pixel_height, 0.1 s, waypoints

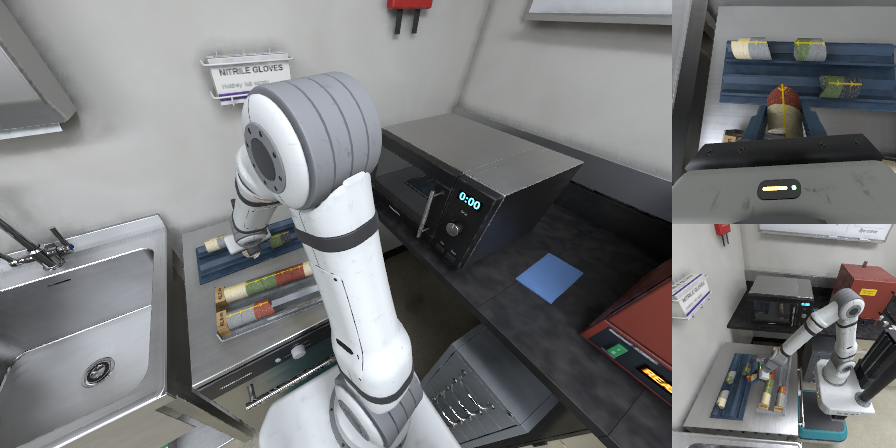R -271 540 496, -34 81 48, 81 0 58, 47. Base. Camera 673, 0 67 74, 100 0 0

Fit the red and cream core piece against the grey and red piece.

R259256125503446503490 B499500500
